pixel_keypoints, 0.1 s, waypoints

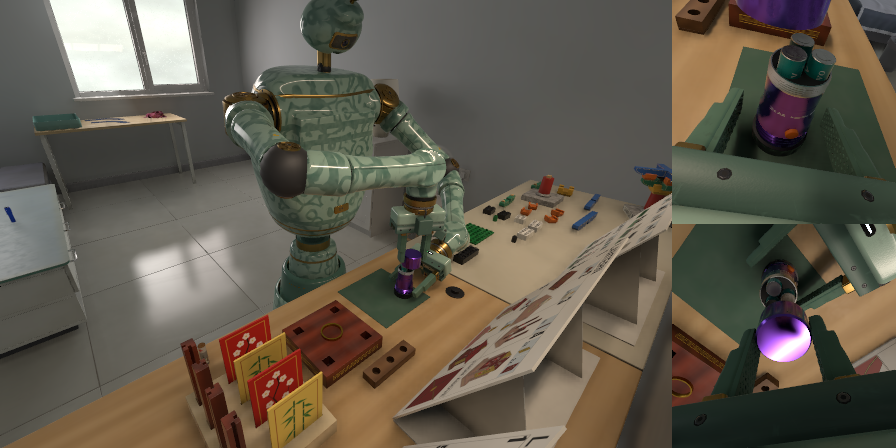R 181 74 754, -1 89 45, 98 -8 17, 44. L 176 155 818, -74 57 -36, -61 -35 71, 70. Base. Camera 533, 1 -89 -45

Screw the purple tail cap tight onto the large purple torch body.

R581475500564546501585543499 L596545500560581483575595518 B500500500
